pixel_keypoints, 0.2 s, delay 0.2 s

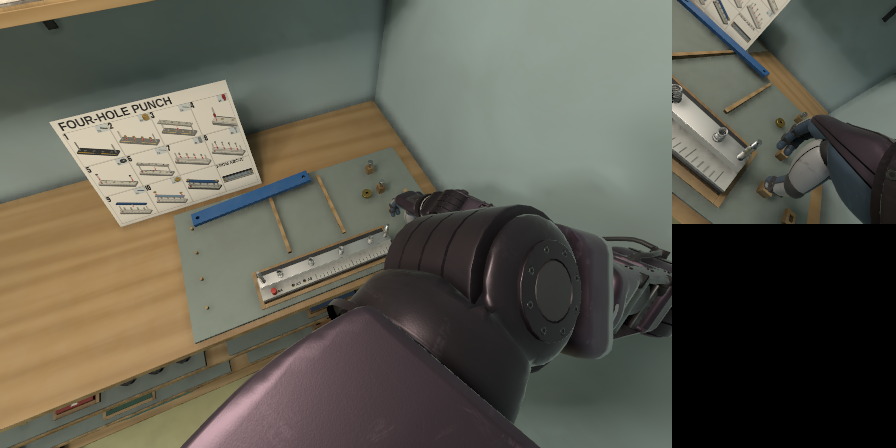R 162 -10 746, 0 49 87, -42 -79 45, 36, tips 12 15 105, 20 64 106, 6 64 105, -8 34 56, -18 33 50. Base. Head -48 60. Camera 762, 0 -50 -87

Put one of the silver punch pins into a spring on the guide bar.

R585454553578509542569479548t500500500m500500500r500500500l500500500 E501500
